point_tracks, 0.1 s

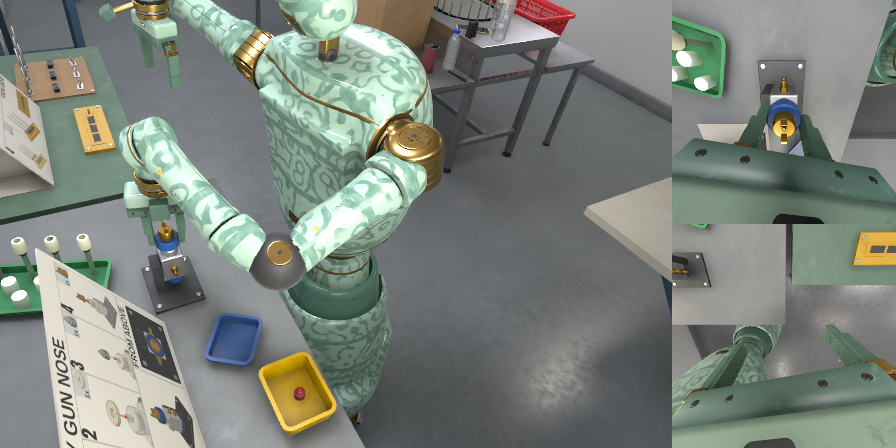R -379 -331 1088, -8 75 66, -65 -54 53, 110. L -325 24 961, -9 75 66, 96 -10 24, 44. Base. Camera 821, 9 -74 -66
0: (151.8, 14.5, 1.008)
1: (175.2, 82.6, 1.053)
2: (147.2, 59.9, 1.122)
10: (156.5, 185.7, 0.882)
11: (183.0, 233.6, 0.969)
12: (148.0, 237.2, 0.953)
base: (0.000, 0.000, 0.000)

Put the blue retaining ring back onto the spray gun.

0: (151.8, 14.5, 1.009)
1: (175.1, 82.6, 1.054)
2: (147.2, 59.9, 1.123)
10: (156.3, 185.6, 0.883)
11: (180.2, 233.8, 0.968)
12: (150.8, 236.6, 0.955)
